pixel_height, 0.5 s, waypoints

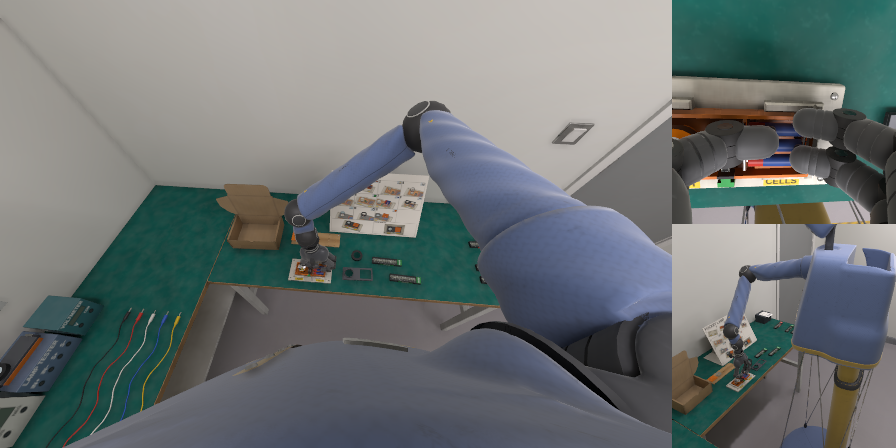R -69 911 404, 13 99 -1, 99 -13 -7, 8, tips 0 -15 156, 15 16 160, -15 15 160. Base. Head -5 55. Camera 935, 0 82 57, 100 0 0

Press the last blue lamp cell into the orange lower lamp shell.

R320268005500500499505t500496506i500500501m500500500 B500500500
